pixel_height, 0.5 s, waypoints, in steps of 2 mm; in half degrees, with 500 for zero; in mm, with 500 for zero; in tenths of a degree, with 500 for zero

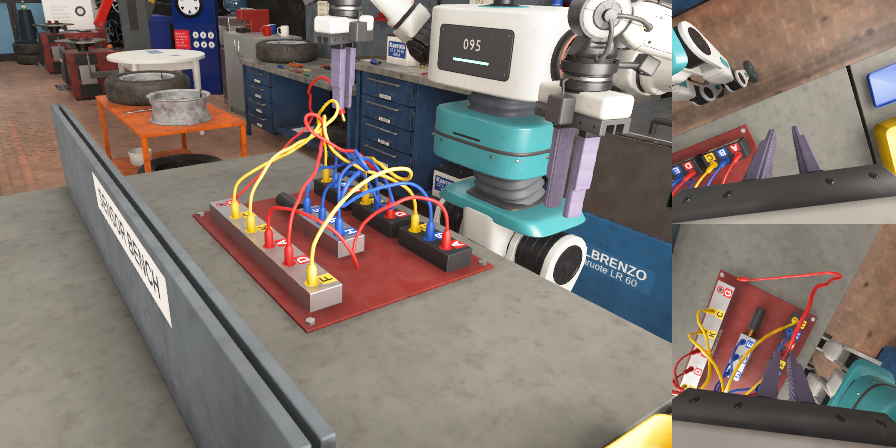R 13 227 1131, -3 100 1, 65 1 76, 13. L 332 293 737, 0 100 0, 32 0 -95, 30. Base. Camera 1342, 0 41 91, 100 -1 0

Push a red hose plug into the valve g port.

R363127533519464530487 L562203525500500500500 B500500500
